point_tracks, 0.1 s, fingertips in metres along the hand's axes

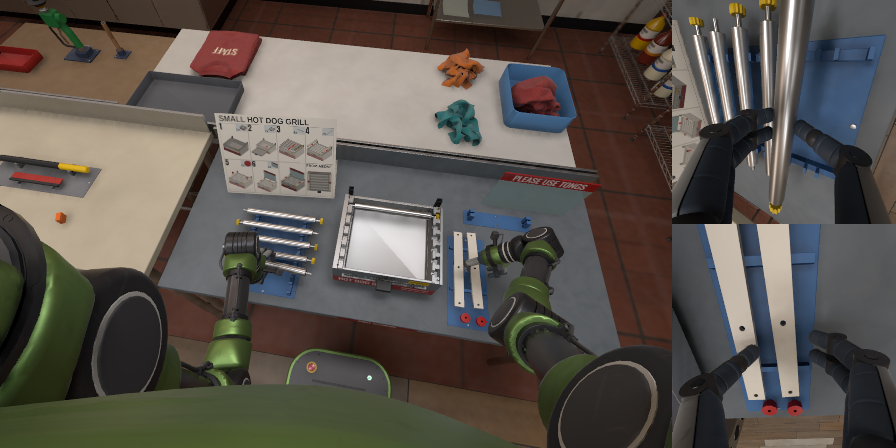R 469 151 1000, 0 47 88, 99 10 -6, 53, tips 0 -36 145, 12 35 147, -12 35 147. L -220 128 987, 12 2 99, -21 98 1, 19, tips 0 18 144, 12 -18 146, -12 -18 146. Base. Camera 1016, 0 -47 -88
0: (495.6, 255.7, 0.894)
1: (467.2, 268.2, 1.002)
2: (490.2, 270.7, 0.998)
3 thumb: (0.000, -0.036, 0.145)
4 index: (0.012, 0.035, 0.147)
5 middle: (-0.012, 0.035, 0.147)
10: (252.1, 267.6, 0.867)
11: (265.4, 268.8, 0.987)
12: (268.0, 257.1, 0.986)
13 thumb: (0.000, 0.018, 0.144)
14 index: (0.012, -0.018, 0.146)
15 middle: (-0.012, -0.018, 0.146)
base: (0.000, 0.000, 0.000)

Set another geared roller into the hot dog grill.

0: (495.7, 255.8, 0.894)
1: (467.3, 268.2, 1.002)
2: (490.3, 270.8, 0.998)
5 middle: (-0.012, 0.035, 0.146)
10: (257.7, 265.2, 0.818)
11: (278.0, 265.3, 0.933)
12: (281.5, 258.5, 0.930)
13 thumb: (0.000, -0.001, 0.135)
14 index: (0.012, -0.001, 0.140)
15 middle: (-0.012, -0.001, 0.140)
